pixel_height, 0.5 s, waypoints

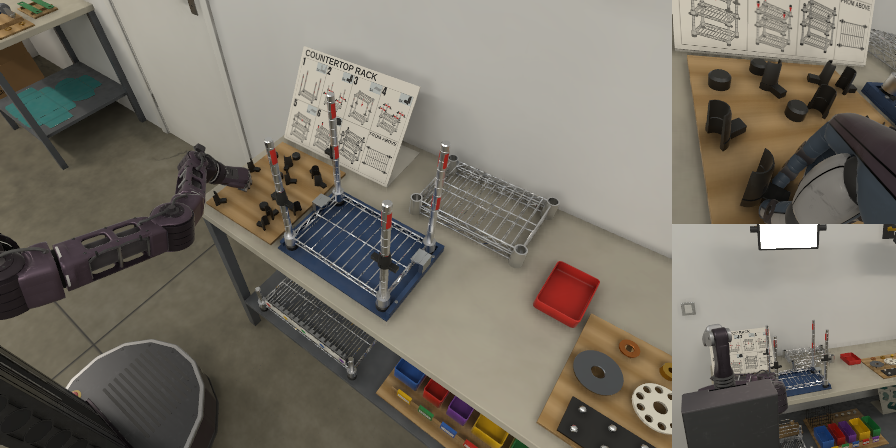R -340 912 945, -6 93 37, 99 1 13, 4, tips 13 27 104, 13 50 105, 6 37 60, -8 33 54, -18 33 48. Base. Camera 934, -5 76 64, 100 6 0

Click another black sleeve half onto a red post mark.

R242182023500500500496t500507498i501494498m500500494r500500496l500501496 B500500500
